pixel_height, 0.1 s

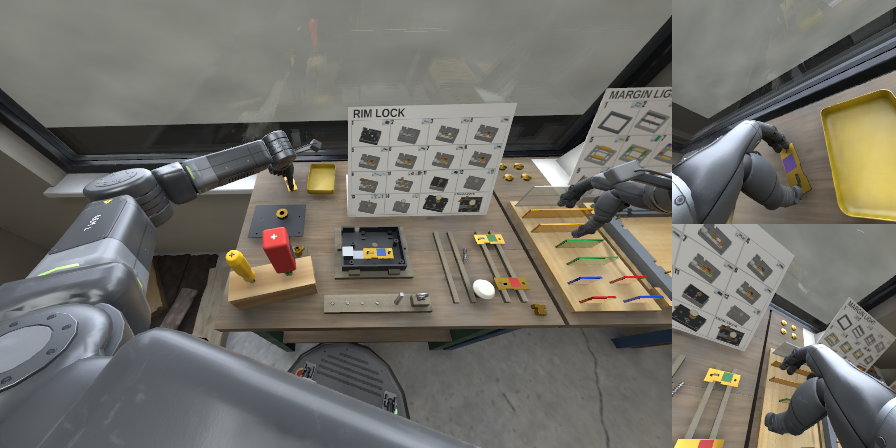R 487 384 285, 0 100 0, 31 1 95, 66, tips 15 6 124, 23 88 126, 6 88 126, -10 40 66, -21 39 60. L -175 540 571, 0 100 -1, 37 0 -93, 58, tips 15 -10 125, 24 -81 125, 7 -83 125, -10 -42 59, -22 -41 54. Base. Head 17 51. Camera 557, -2 82 58, 100 2 0

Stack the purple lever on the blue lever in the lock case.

R573215173t500500500i500501500m500500500r500500500l500500500 L287177026500500500485t502480498i499508499m499512498r499499498l500499500 B500500500
